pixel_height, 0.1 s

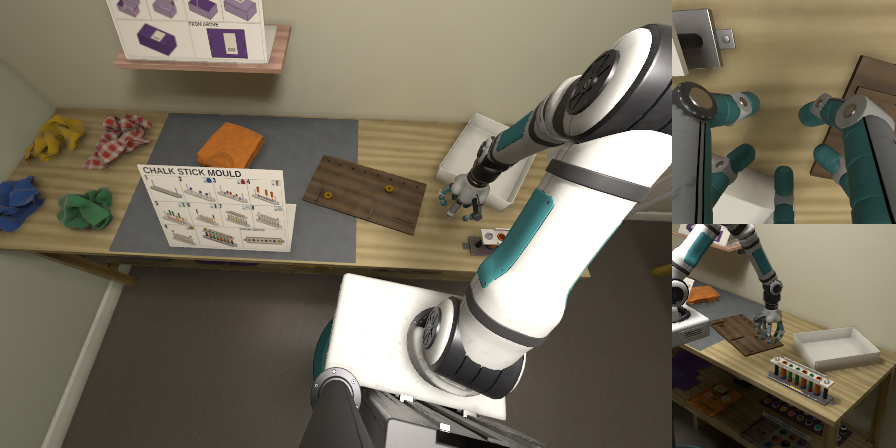R 385 762 431, 1 100 0, -50 1 87, 61, tips 0 -45 146, 31 -10 146, 21 29 147, -21 29 147, -33 -11 147. Base. Head 12 64. Camera 895, 0 90 44, 100 0 0

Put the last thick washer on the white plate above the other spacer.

R438202129500500501488t500511500i496501500m497496500r503496500l505502500 E500500
